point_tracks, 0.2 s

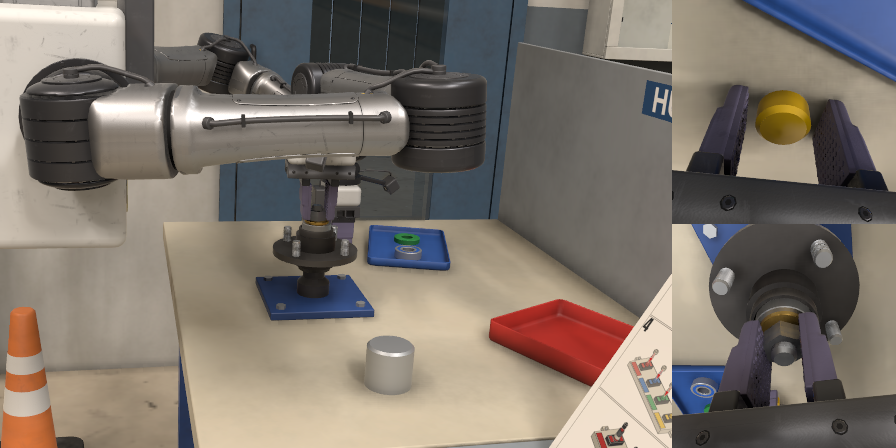R -27 -22 1262, -6 96 27, -99 -2 -15, 23. L 2 24 1572, -6 96 28, 23 28 -93, 48. Base. Camera 471, 6 -96 -28
0: (320.9, 125.8, 1.229)
1: (331.2, 208.3, 1.265)
2: (301.6, 207.7, 1.259)
10: (340.4, 171.3, 1.538)
11: (340.7, 242.0, 1.540)
12: (332.2, 230.8, 1.603)
base: (0.000, 0.000, 0.000)

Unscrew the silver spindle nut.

0: (321.2, 125.8, 1.230)
1: (335.2, 208.4, 1.267)
2: (298.1, 207.6, 1.259)
10: (340.7, 171.2, 1.539)
11: (341.1, 241.9, 1.541)
12: (332.5, 230.7, 1.604)
